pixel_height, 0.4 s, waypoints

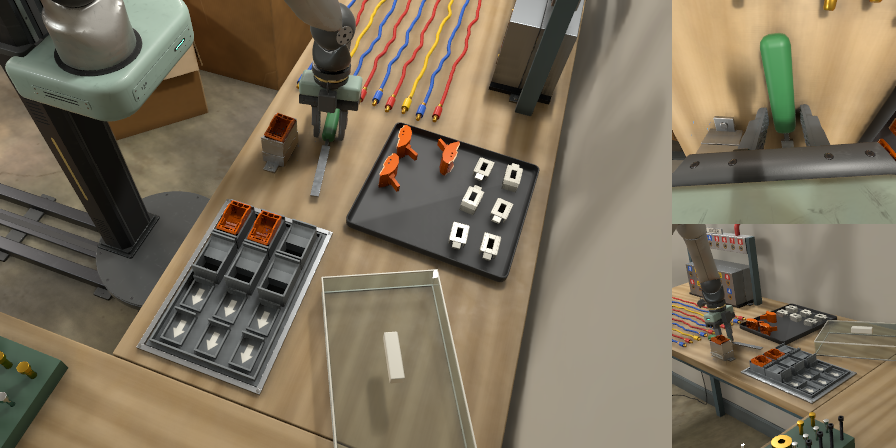R 1 801 785, -2 99 -13, 99 0 -17, 38. Base. Camera 814, 1 82 57, 100 -2 0

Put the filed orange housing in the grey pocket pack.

R320110074503503499500
